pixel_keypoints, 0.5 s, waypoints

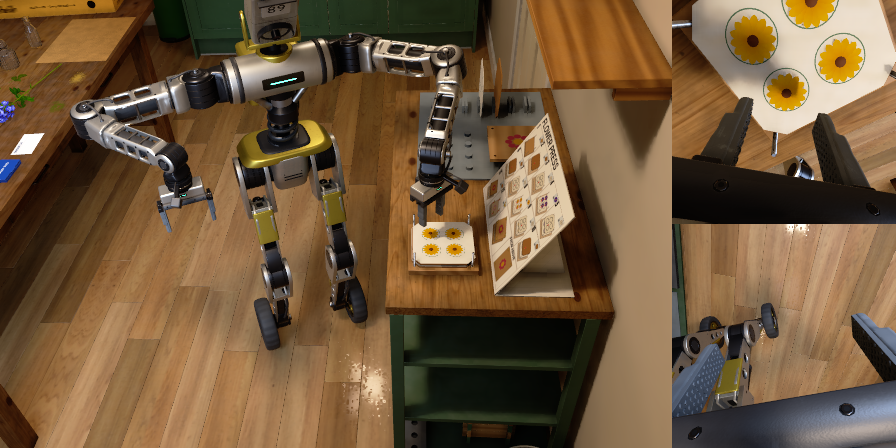R -387 -8 1751, 8 74 67, -95 26 -19, 110. L 251 -21 1729, 8 74 67, -76 48 -44, 52. Base. Camera 1253, -8 -74 -67

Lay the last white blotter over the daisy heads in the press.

R345442500379484500331504500 L594432500 B418497549
